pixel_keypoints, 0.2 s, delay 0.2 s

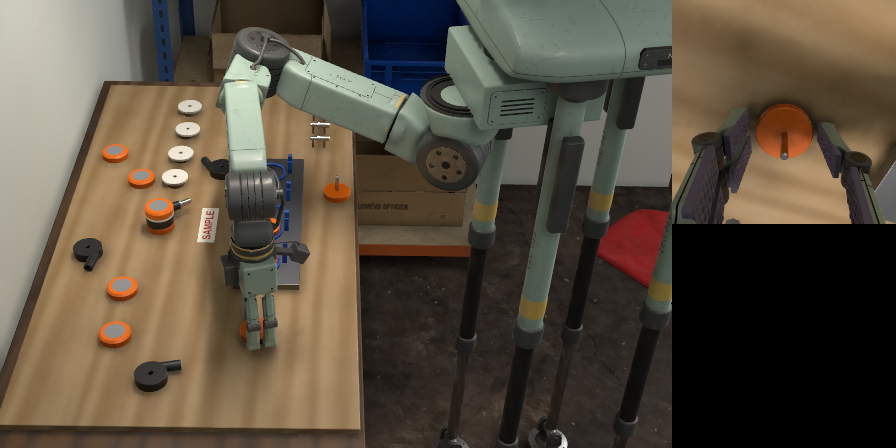R -125 155 1588, -2 79 61, -31 -58 75, 59. Base. Camera 1932, 2 -79 -61

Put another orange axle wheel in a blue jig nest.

R417558500425667504414627497 B500500500
